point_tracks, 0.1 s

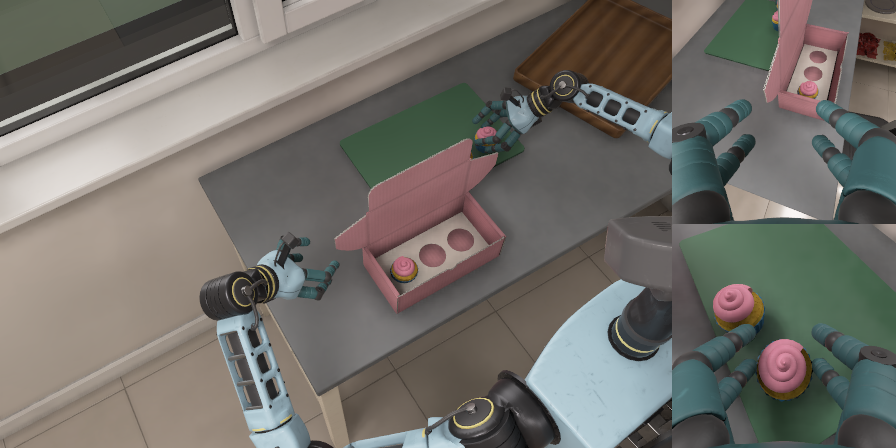R 351 -214 1495, -69 37 62, 0 -86 52, 48, tips 19 -32 131, 19 32 131, -19 35 132, -19 -34 131. L -39 69 1140, 57 -19 80, 73 56 -39, 55, tips 19 36 131, 19 -36 131, -19 -36 131, -19 36 131. Base. Camera 2031, -6 -51 -86
0: (527.4, 108.3, 1.421)
1: (484.5, 144.1, 1.478)
2: (481.2, 121.6, 1.513)
3: (0.019, -0.032, 0.131)
4: (0.019, 0.032, 0.131)
5: (-0.019, 0.035, 0.132)
6: (-0.019, -0.034, 0.131)
10: (270.6, 278.3, 1.044)
11: (328.8, 273.4, 1.125)
12: (298.9, 249.2, 1.155)
13: (0.019, 0.036, 0.131)
14: (0.019, -0.036, 0.131)
15: (-0.019, -0.036, 0.131)
16: (-0.019, 0.036, 0.131)
base: (0.000, 0.000, 0.000)

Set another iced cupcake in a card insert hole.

0: (533.0, 104.7, 1.394)
1: (489.6, 142.3, 1.448)
2: (485.0, 119.2, 1.484)
3: (0.019, -0.033, 0.131)
5: (-0.019, 0.029, 0.131)
6: (-0.019, -0.030, 0.130)
10: (270.7, 278.3, 1.044)
11: (328.9, 273.4, 1.125)
12: (299.0, 249.2, 1.155)
13: (0.019, 0.035, 0.131)
